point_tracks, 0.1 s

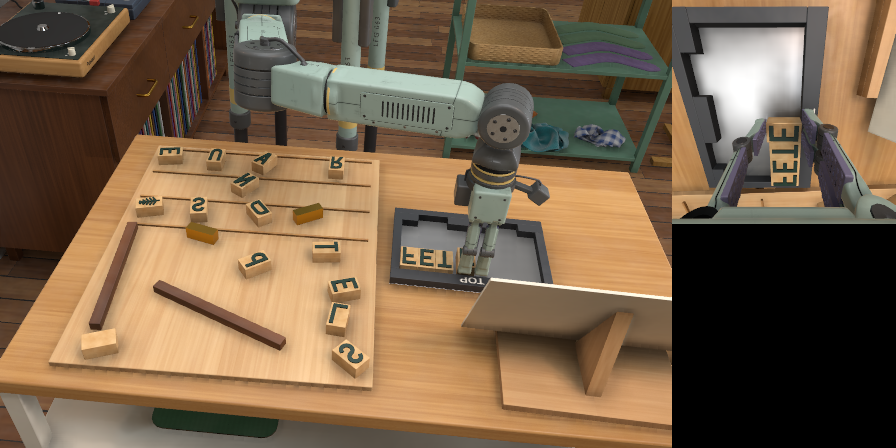R 217 45 1023, -4 77 64, -12 63 -76, 44. Base. Camera 728, 3 -77 -64
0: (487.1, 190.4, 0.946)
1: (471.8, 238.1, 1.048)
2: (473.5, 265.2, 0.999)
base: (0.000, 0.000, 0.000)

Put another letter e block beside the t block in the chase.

0: (482.7, 194.8, 0.951)
1: (468.0, 243.0, 1.050)
2: (469.4, 267.8, 1.006)
